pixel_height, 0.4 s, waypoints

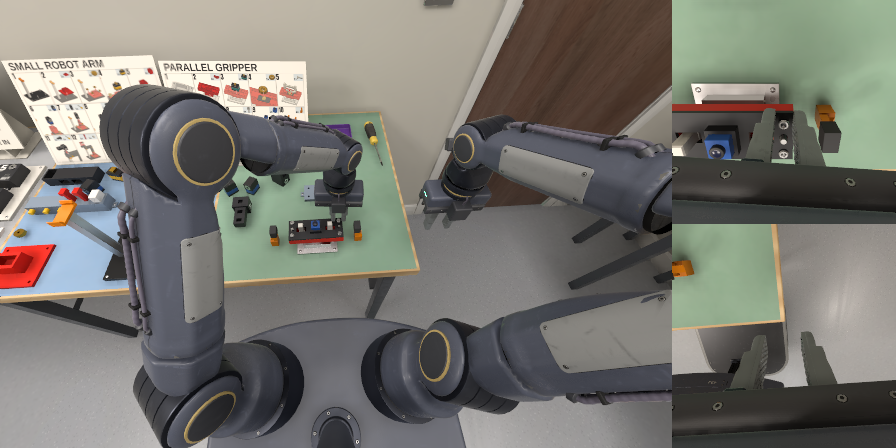R 221 498 313, 0 100 0, 100 0 7, 32. L 6 591 392, 0 100 0, 100 0 -2, 16. Base. Head -4 58. Camera 670, 0 85 53, 100 0 0

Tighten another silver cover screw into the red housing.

R436222172500500500500 L336216079500392499500
